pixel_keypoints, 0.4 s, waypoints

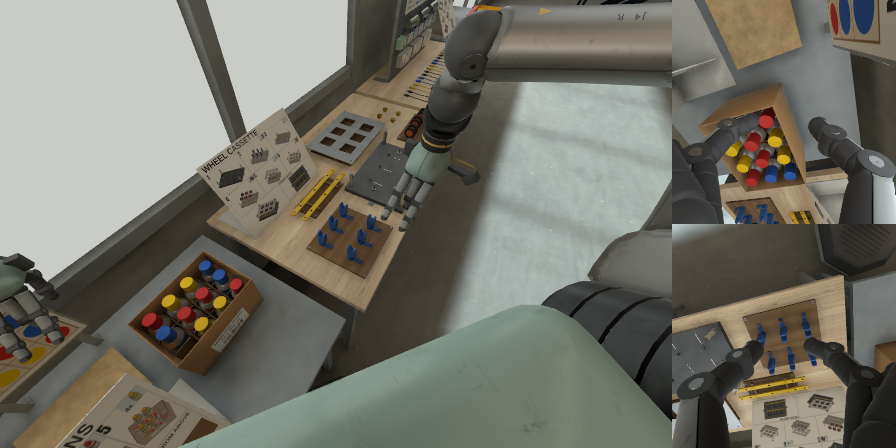R 186 -59 586, 0 61 79, -65 60 -47, 37, tips 0 -28 145, 23 102 129, 0 26 147, -23 100 132. L -578 165 510, 6 67 74, -59 -58 56, 46, tips 0 32 145, 23 -103 129, 0 -31 146, -23 -101 131. Base. Camera 803, 0 -61 -79

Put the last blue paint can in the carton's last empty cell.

R594397500584451498573470503t500500500i500500500m500500500r500503497 L139581476206606486198651472t500500500i500500500m500500500r500498498 B500500500
